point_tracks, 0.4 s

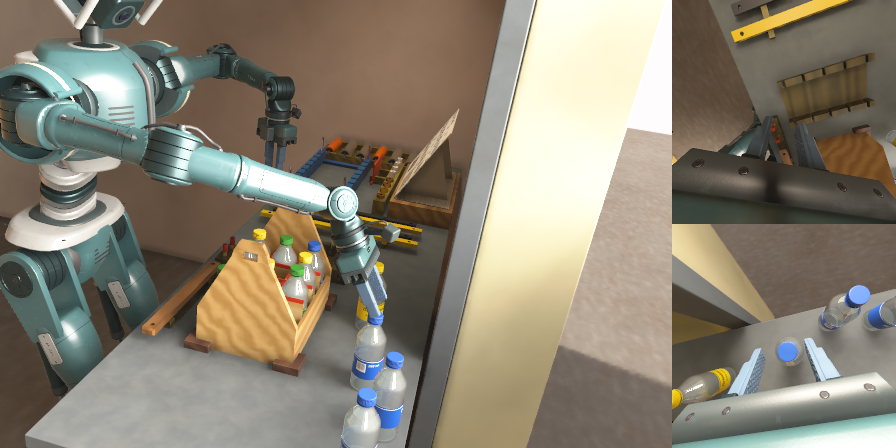R 78 149 1164, 37 90 25, -26 36 -90, 56. L -168 -158 1655, -12 91 40, 71 36 -60, 32. Base. Camera 1539, 12 -91 -40
0: (353.3, 245.2, 1.134)
1: (379.8, 292.1, 1.198)
2: (371.7, 310.9, 1.130)
10: (276.6, 121.2, 1.606)
11: (279.3, 167.5, 1.639)
12: (266.8, 161.7, 1.670)
base: (0.000, 0.000, 0.000)

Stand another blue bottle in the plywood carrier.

0: (353.6, 247.5, 1.132)
1: (380.5, 293.8, 1.196)
2: (373.0, 313.1, 1.128)
10: (276.6, 121.3, 1.607)
11: (279.3, 167.5, 1.639)
12: (266.8, 161.7, 1.670)
